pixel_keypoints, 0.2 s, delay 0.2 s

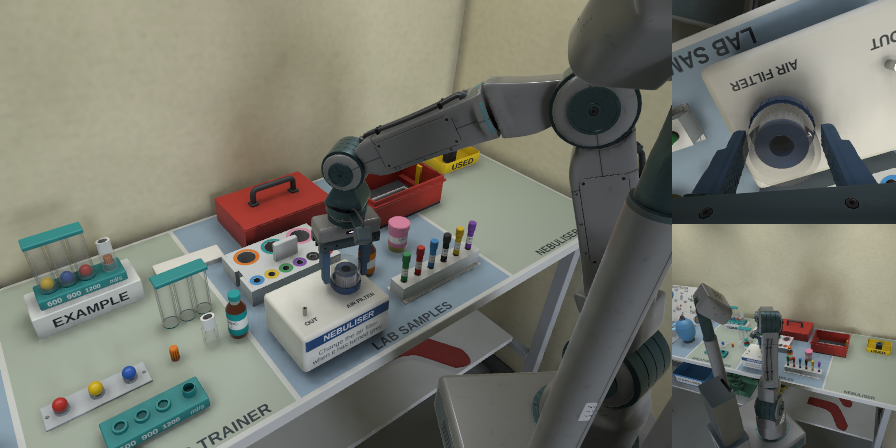R 15 87 943, -2 82 58, -93 19 -30, 61. Camera 736, 1 -82 -57

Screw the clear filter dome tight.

R507490497510551518500592475
